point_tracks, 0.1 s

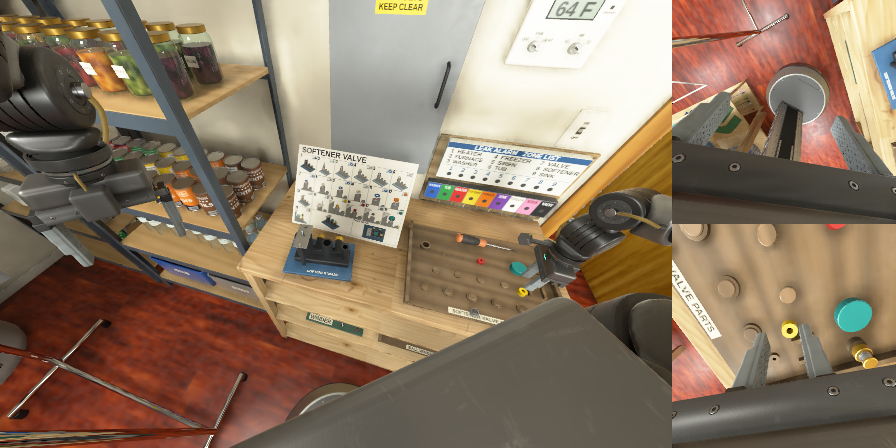R 558 163 647, 0 67 74, 38 -69 62, 33. L -316 27 354, -7 76 65, 82 -33 47, 110. Head -20 48. Camera 1514, 0 -67 -74
0: (559.3, 256.1, 0.557)
1: (529.6, 287.3, 0.630)
2: (526.7, 271.8, 0.663)
10: (84.7, 171.5, 0.276)
11: (181.8, 226.2, 0.385)
12: (79.5, 256.8, 0.324)
head: (-0.349, 0.838)

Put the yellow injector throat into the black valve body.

0: (565.9, 258.4, 0.557)
1: (535.5, 289.2, 0.630)
2: (532.2, 273.5, 0.663)
10: (84.7, 171.6, 0.276)
11: (181.7, 226.2, 0.385)
12: (79.5, 256.8, 0.324)
